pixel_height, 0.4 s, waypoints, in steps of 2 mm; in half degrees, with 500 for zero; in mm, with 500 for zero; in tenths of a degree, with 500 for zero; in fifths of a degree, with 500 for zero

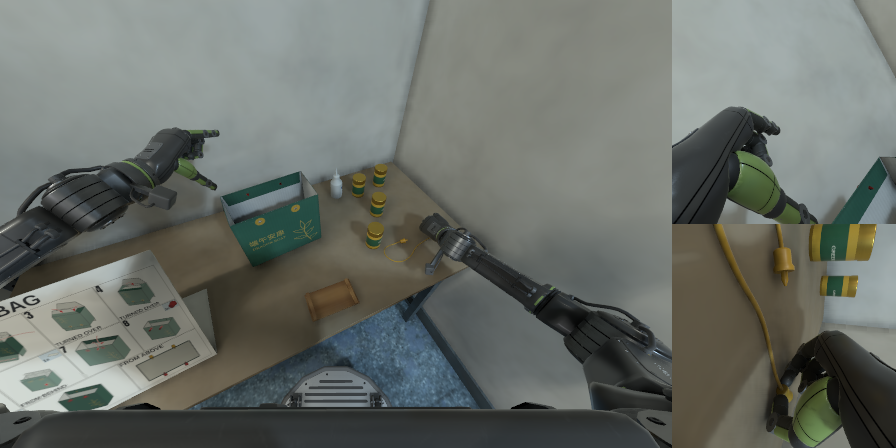R 356 629 491, 57 69 44, -62 1 78, 4, tips 18 31 107, 19 55 108, 7 44 66, -10 40 59, -21 40 53. L -269 285 422, 26 71 66, -11 70 -71, 70, tips 17 10 124, 15 -105 124, 6 -44 74, -10 -40 66, -21 -39 60. Base. Head 0 50. Camera 1412, 0 77 64, 100 0 0

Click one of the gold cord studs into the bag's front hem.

R435229397500500500496t499503497i501493496m500501497r499502497l500502498 L214158564497503500485t498489501i501511501m500500499r500500500l500500500 E500500
